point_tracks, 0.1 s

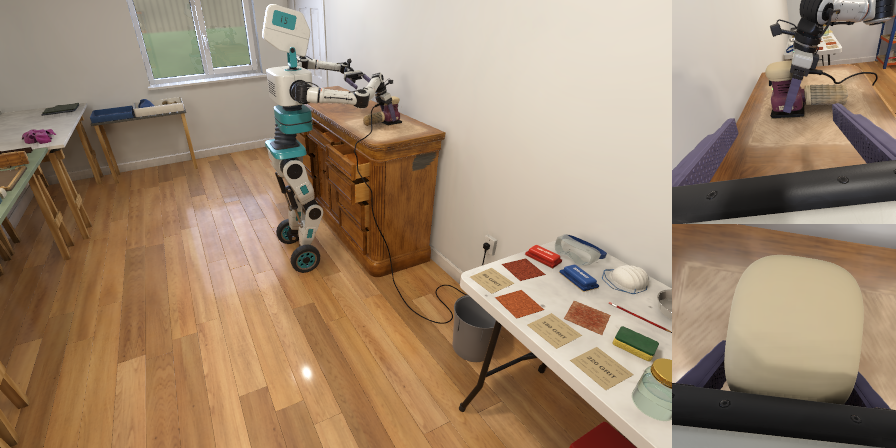R 343 -683 2445, 38 71 60, 39 47 -79, 98. L 192 -933 2586, 51 66 -54, -85 31 -43, 128. Base. Camera 1669, -4 -86 -52
0: (383.2, 98.7, 2.373)
1: (384.4, 113.5, 2.492)
2: (393.6, 118.0, 2.398)
10: (353.9, 76.2, 2.651)
11: (354.4, 86.1, 2.555)
12: (372.4, 82.6, 2.618)
base: (0.000, 0.000, 0.000)

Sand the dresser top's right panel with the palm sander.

0: (385.8, 102.4, 2.388)
1: (386.7, 117.4, 2.502)
2: (395.2, 121.6, 2.416)
10: (354.4, 76.6, 2.653)
11: (354.9, 86.4, 2.557)
12: (372.9, 83.1, 2.620)
